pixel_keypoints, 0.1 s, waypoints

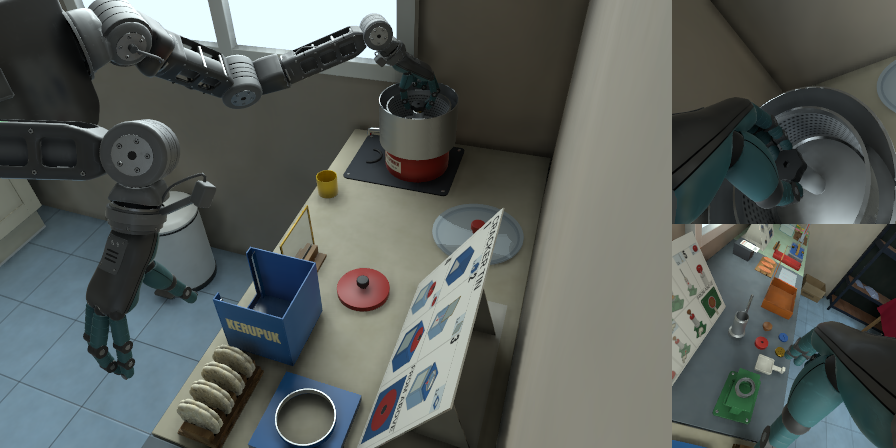R -221 131 667, 19 71 67, -52 65 -54, 96, tips 15 -12 123, 21 106 124, 4 106 125, -13 107 122. L 214 -315 1412, 7 74 66, -100 8 2, 37, tips 16 -21 125, 24 -74 125, 6 -73 125, -10 -43 56. Camera 920, -7 -74 -67

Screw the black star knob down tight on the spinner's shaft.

R277561500353606500288712500 L580255499573328486587312512t500503500i500497500m500498500r500502509
